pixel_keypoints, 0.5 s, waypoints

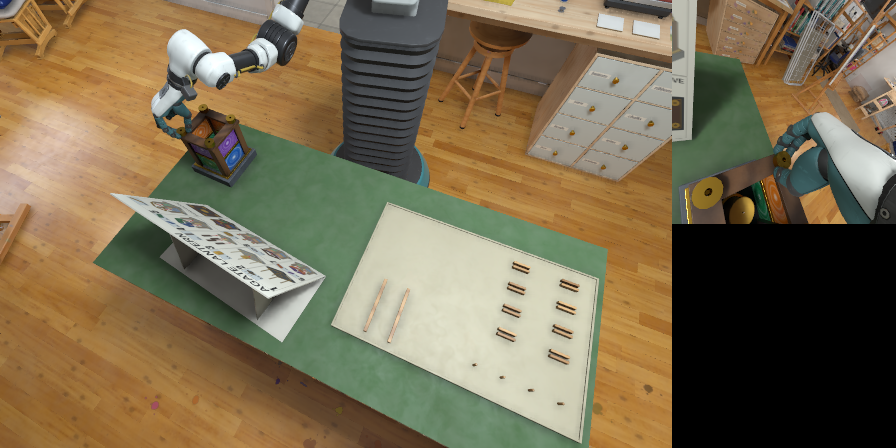R -418 -252 895, 4 48 88, -96 27 -10, 14, tips 11 32 124, 25 60 125, 5 63 125, -10 43 56, -22 42 51. Base. Camera 823, -4 -47 -88

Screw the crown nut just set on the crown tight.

R324306500353357501338362500t500496500i500503500m500503500r500500500l500500500 B500500500
